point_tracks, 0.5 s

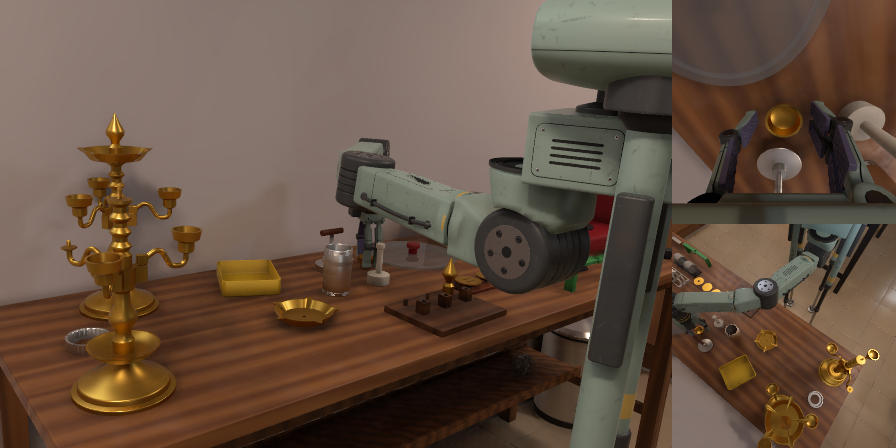R 71 76 1511, -6 97 24, 30 25 -92, 66. Base. Camera 467, 6 -97 -24
0: (368.6, 206.0, 1.482)
1: (358.9, 249.9, 1.550)
2: (371.4, 260.5, 1.471)
base: (0.000, 0.000, 0.000)

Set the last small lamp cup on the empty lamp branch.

0: (368.6, 205.8, 1.482)
1: (361.7, 252.2, 1.532)
2: (368.4, 257.9, 1.489)
